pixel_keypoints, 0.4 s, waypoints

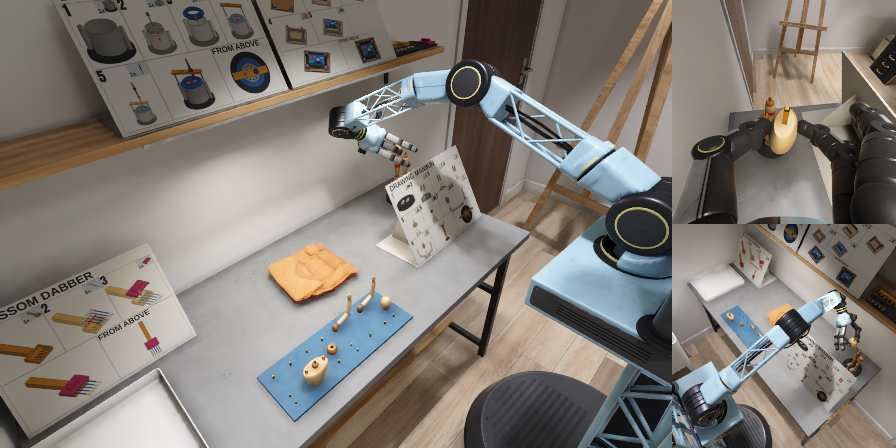R 221 -290 1490, 74 20 64, 52 43 -74, 31, tips 0 -29 175, 30 94 176, 0 26 178, -30 94 176. Base. Camera 880, -6 -82 -57

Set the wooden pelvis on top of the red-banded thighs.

R539369514556382509562387517t500515495i500500500m500477492r500500500 B500500500
